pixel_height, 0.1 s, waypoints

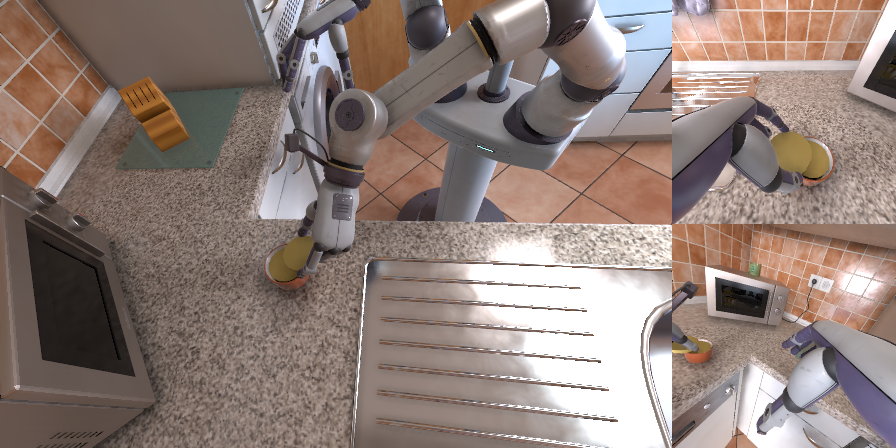R -98 399 577, -18 90 -40, -96 -25 -13, 106, tips 16 -12 136, 28 115 137, 5 116 138, -18 116 134. L -137 517 267, -55 83 -2, -14 -6 99, 35, tips 16 -11 137, 26 -93 138, 5 -32 78, -11 -28 71. Camera 601, -13 84 52, 99 15 0

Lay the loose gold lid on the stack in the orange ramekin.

L304250083500500500484t501491499i499509499m500500500r500500500
